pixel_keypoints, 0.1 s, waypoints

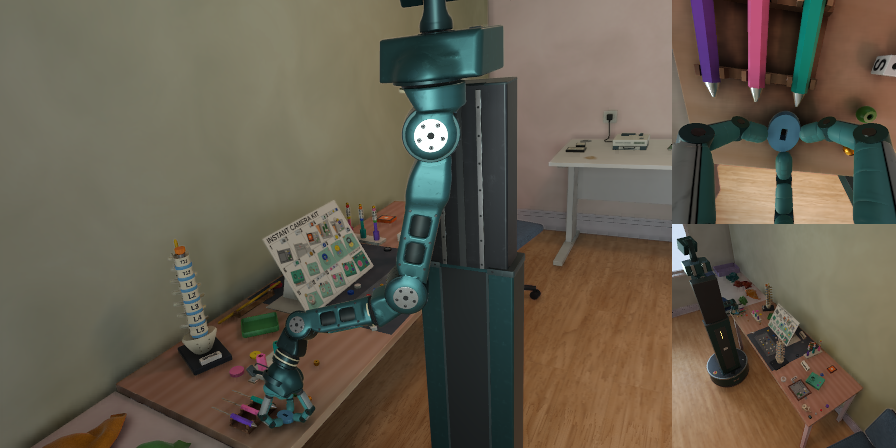R -110 471 1224, 12 94 33, 83 -27 48, 33, tips 0 -28 137, 24 14 137, -16 9 133. Base. Camera 841, -12 -94 -33

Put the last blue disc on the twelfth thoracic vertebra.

R449724492448792496462781490t500507497i491495495m501500500 B500500500
